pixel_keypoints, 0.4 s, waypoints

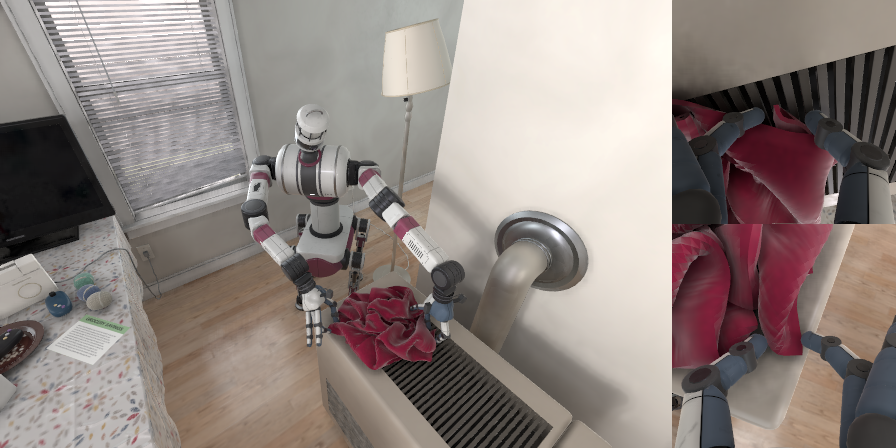R -15 338 1044, 51 85 16, -51 44 -74, 31, tips 0 -25 145, 23 99 133, 0 24 147, -23 99 133. L 319 351 1009, -2 87 49, 29 47 -83, 38, tips 0 29 145, 23 -103 129, 0 -26 146, -23 -103 129. Camera 1615, -3 -82 -57

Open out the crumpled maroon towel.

R477608502499642506491660499t500499500i500504496m500500500r500505495 L602622499601675494589651503t500500500i500500499m500496502r500500500
